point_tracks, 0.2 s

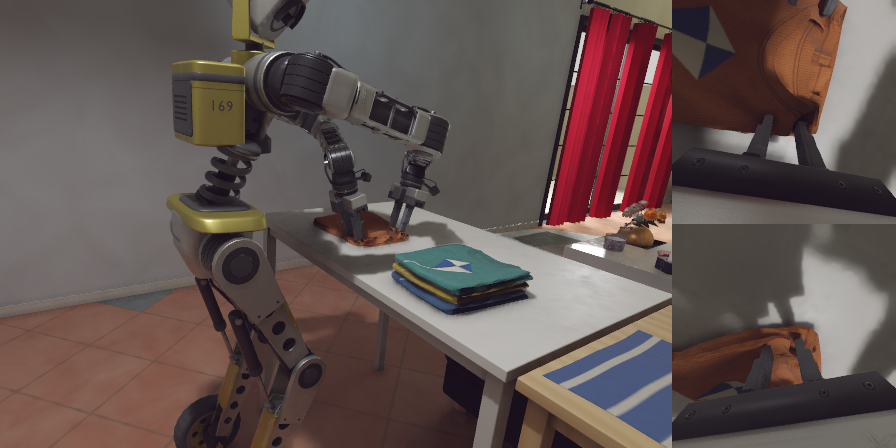R 180 8 1255, -29 95 12, 54 26 -80, 31. L 48 24 1170, 17 89 42, 54 27 -80, 31. Base. Camera 1130, 6 -96 -28
0: (408.9, 186.5, 1.241)
1: (390.6, 223.3, 1.276)
2: (402.0, 228.0, 1.235)
10: (345.5, 191.3, 1.119)
11: (357.9, 234.4, 1.149)
12: (347.3, 229.0, 1.190)
base: (0.000, 0.000, 0.000)

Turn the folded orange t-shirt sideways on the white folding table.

0: (409.0, 186.5, 1.241)
1: (391.1, 223.5, 1.274)
2: (401.6, 227.8, 1.236)
10: (345.5, 191.3, 1.119)
11: (357.3, 234.0, 1.152)
12: (347.9, 229.3, 1.188)
